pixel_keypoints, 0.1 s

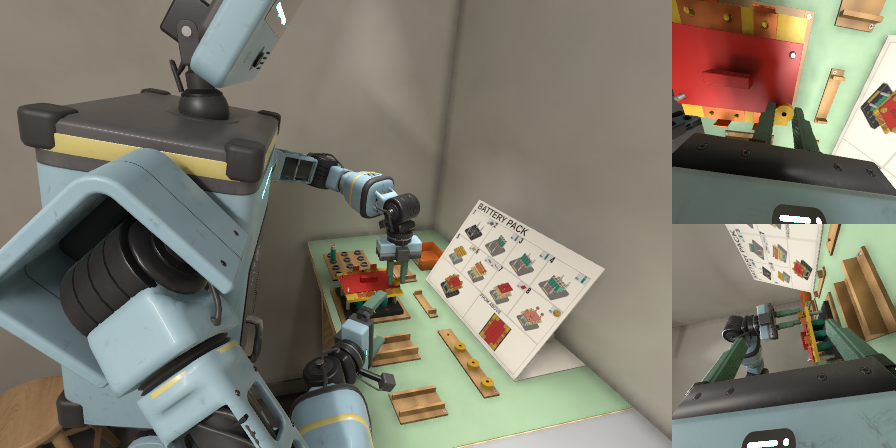R 95 208 783, 54 -33 77, 1 92 39, 110. L 166 152 990, 0 92 40, 99 -5 12, 24. Base. Camera 633, 0 -92 -40

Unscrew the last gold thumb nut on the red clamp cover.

R514690500 L562522501565581498553581503 B500500500
